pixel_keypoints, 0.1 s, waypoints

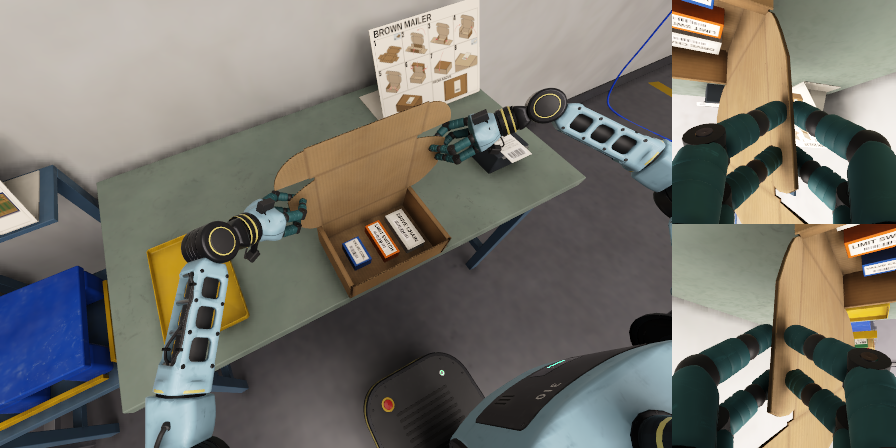R 245 -182 725, -81 26 52, -2 88 -48, 4, tips 19 -12 132, 19 8 131, -19 8 132, -19 -9 131. L -86 -35 652, 51 -31 80, -80 -52 30, 0, tips 18 9 131, 19 -5 131, -19 -8 131, -19 7 131. Base. Camera 1561, -3 -50 -87

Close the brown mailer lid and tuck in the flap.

R657377467601393482600400487t500513495i500489494m500484493r500512494 L438518475463480487471484489t500475484i500533476m500533476r500468477 B500500500
